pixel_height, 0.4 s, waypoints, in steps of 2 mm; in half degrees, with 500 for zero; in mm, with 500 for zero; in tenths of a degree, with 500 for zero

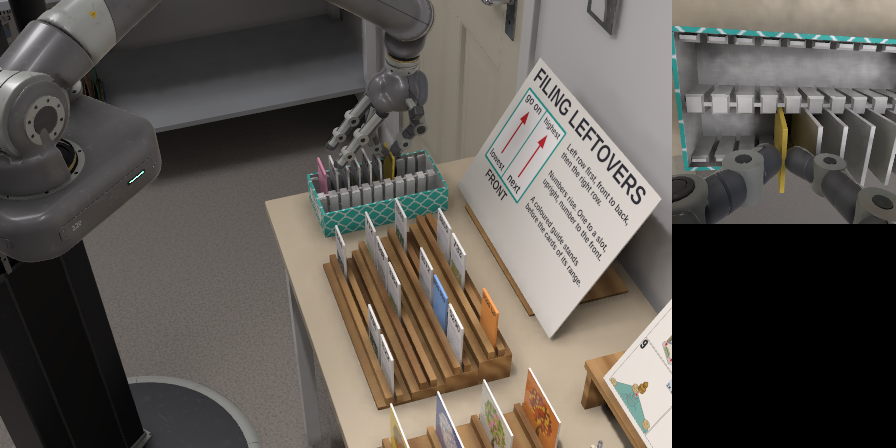R 50 1058 1399, -13 99 -3, -96 -13 -26, 1, tips 0 -14 175, 30 106 171, 0 10 178, -30 106 171. Base. Camera 1946, -3 67 75, 100 5 0

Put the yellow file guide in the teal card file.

R389135462500500500510t500496500i500503498m500506500r500503498 B500500500
